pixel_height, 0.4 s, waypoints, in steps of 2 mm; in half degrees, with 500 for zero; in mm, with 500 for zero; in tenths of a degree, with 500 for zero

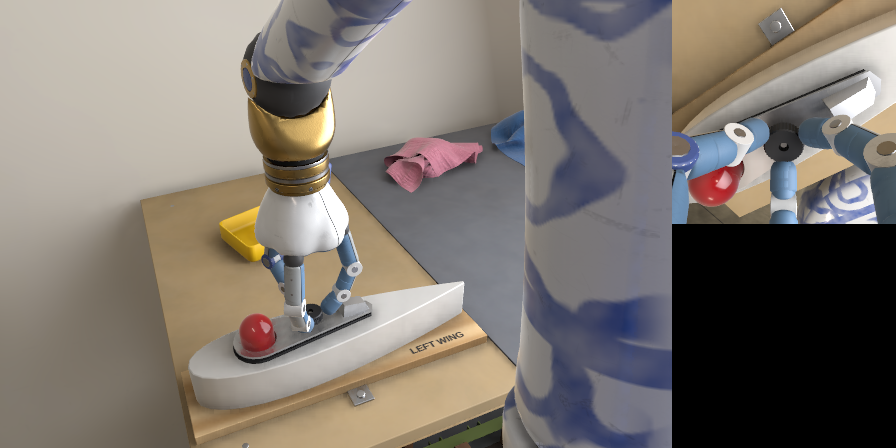R -47 374 448, 0 100 0, 76 0 -65, 23, tips 0 -20 146, 17 10 147, -18 10 147. Base. Camera 1306, -3 52 85, 100 5 0

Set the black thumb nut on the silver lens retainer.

R309303467500400500507t500497499i503502500m497502499 B500500500
